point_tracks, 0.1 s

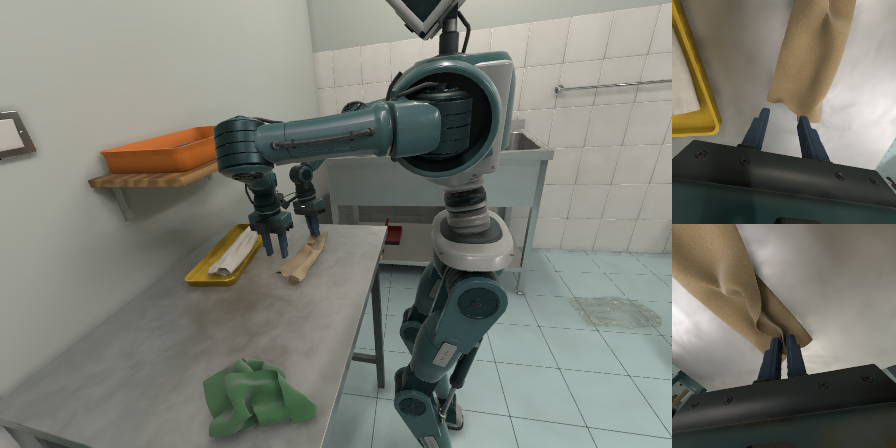R -73 30 1096, 20 93 32, -74 -8 67, 9. L -166 80 881, 10 90 43, 91 9 -41, 40. Base. Camera 1330, -10 -90 -42
0: (306.3, 199.1, 1.057)
1: (316.9, 232.0, 1.086)
2: (311.2, 231.3, 1.105)
10: (268.0, 212.4, 0.830)
11: (285.1, 252.7, 0.869)
12: (267.5, 250.0, 0.894)
base: (0.000, 0.000, 0.000)

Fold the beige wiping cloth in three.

0: (305.8, 199.1, 1.059)
1: (316.2, 232.0, 1.089)
2: (311.0, 231.3, 1.106)
10: (268.0, 212.6, 0.830)
11: (285.1, 252.8, 0.869)
12: (267.5, 250.1, 0.894)
